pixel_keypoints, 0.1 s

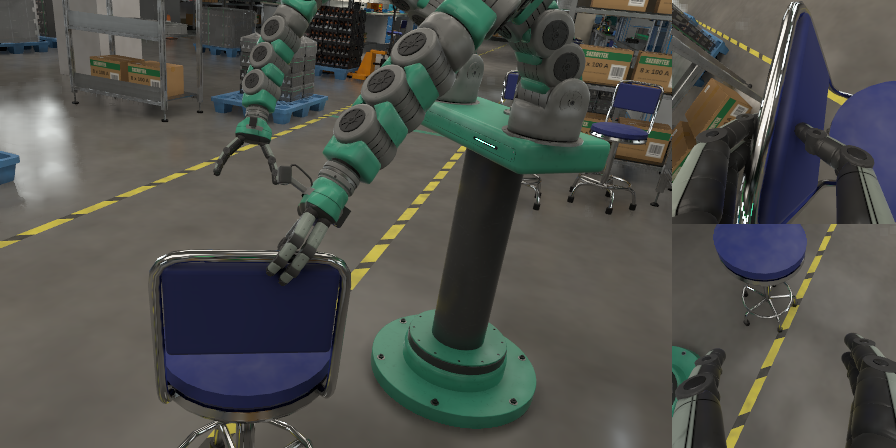R -227 -127 1363, -13 97 -23, -98 -16 -14, 126, tips 0 -75 146, 12 74 147, -12 74 147. L -82 65 766, -53 82 -22, -32 5 95, 22, tips 0 20 144, 12 -21 147, -12 -16 147. Camera 1122, 9 -92 -39

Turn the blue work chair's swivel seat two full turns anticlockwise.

R418359500439432500382417500 L501457531463560511471560533t500490496i500511497m500514495
